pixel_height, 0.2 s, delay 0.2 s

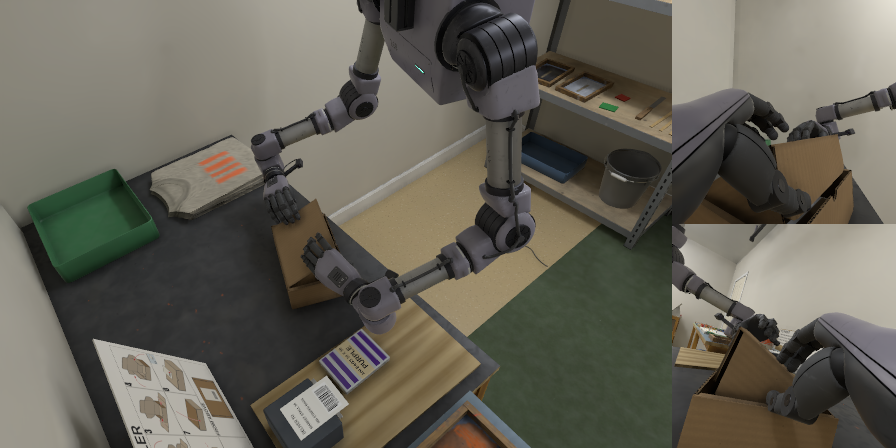R -160 876 916, 42 62 -67, -7 -71 -70, 35, tips 16 28 124, 23 79 126, 5 77 125, -13 71 122, -33 71 109. L -64 847 763, -22 44 87, 69 70 -18, 74, tips 15 -2 124, 25 -92 125, 5 -92 125, -15 -92 122, -37 -91 109. Base. Camera 978, -4 70 71, 100 6 0

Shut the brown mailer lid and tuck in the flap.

R297217098501500500485t499498500i499492499m500497499r500501500l500500500 L330249131500500500497t499496500i500500500m500500500r500500500l500500500 B500500500
